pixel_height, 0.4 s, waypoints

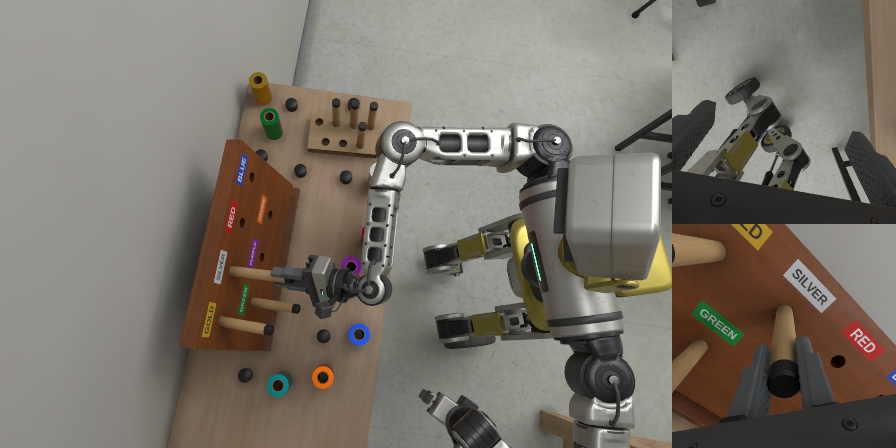R -123 948 111, -94 31 15, -17 -79 59, 21. L 238 1046 -170, 0 100 0, -81 0 58, 110. Base. Camera 1228, 0 97 23, 100 0 0

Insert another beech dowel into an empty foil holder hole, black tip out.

R275276277500500500489 L445411181500500500500 B500500500
